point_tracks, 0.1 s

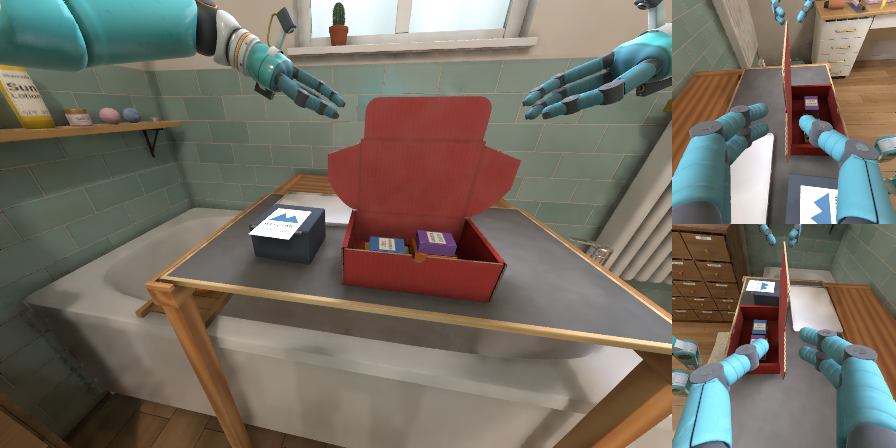R 316 -176 338, -83 35 43, 18 -56 81, 32, tips 0 -25 146, 12 24 147, -12 24 147. L -8 -204 395, 87 47 16, -16 57 -81, 32, tips 0 25 145, 12 -24 147, -12 -24 146. Base. Head 4 27. Camera 281, 0 -89 -46
0: (660.6, 51.7, 0.286)
1: (555.3, 108.4, 0.317)
2: (535.4, 103.8, 0.359)
3: (0.000, -0.025, 0.146)
4: (0.012, 0.024, 0.147)
5: (-0.012, 0.024, 0.147)
10: (268.1, 67.8, 0.375)
11: (327.8, 109.7, 0.374)
12: (332.9, 105.3, 0.416)
13: (0.000, 0.025, 0.145)
14: (0.012, -0.024, 0.147)
15: (-0.012, -0.024, 0.146)
base: (0.000, 0.000, 0.000)
head: (0.068, 0.476)

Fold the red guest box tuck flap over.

0: (651.0, 52.7, 0.292)
1: (549.7, 107.6, 0.320)
2: (529.8, 102.8, 0.363)
10: (268.1, 67.7, 0.375)
11: (327.7, 109.7, 0.373)
12: (332.9, 105.2, 0.416)
